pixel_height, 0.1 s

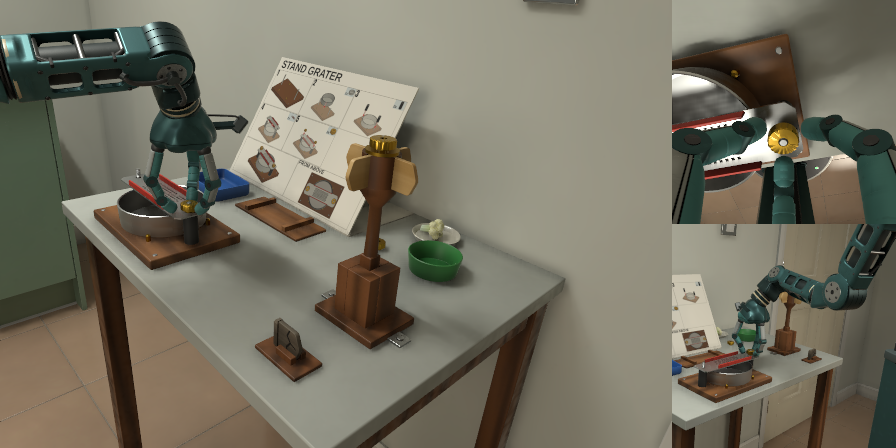R -217 320 741, 0 100 -1, 2 -1 -100, 35, tips 0 -26 153, 22 13 153, -22 13 153. Base. Camera 411, 3 42 91, 100 -7 0

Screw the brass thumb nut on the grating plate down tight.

R188200091500445500499t500500500i500500500m500500500 B500500500
